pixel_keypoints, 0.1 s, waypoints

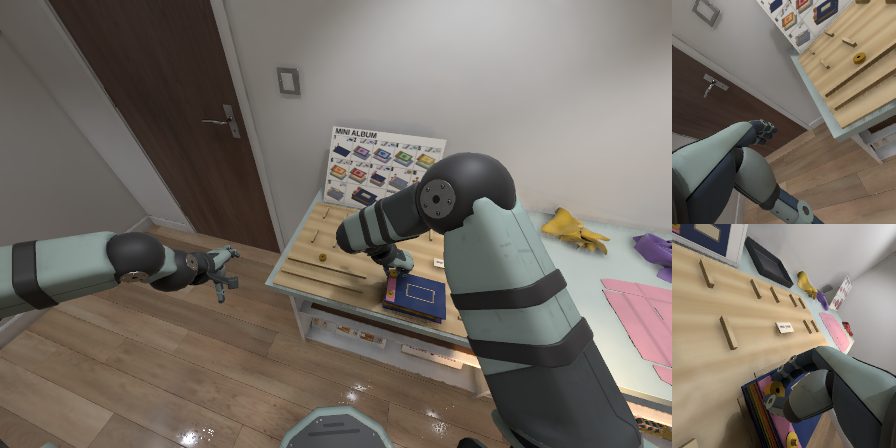R 166 136 637, 0 70 71, 99 -8 8, 16, tips 14 22 104, 19 50 104, 5 52 105, -8 36 47. L -269 135 569, -1 71 70, 7 70 -71, 81, tips 13 25 94, 18 -104 95, 4 -105 96, -11 -105 93. Base. Camera 615, 0 -71 -71

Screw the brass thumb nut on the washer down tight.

R566531501553570506561573493t498517495i499496498m499493497r500500500 L376532499t500501500i500501500m500500500r500501501 B500500500
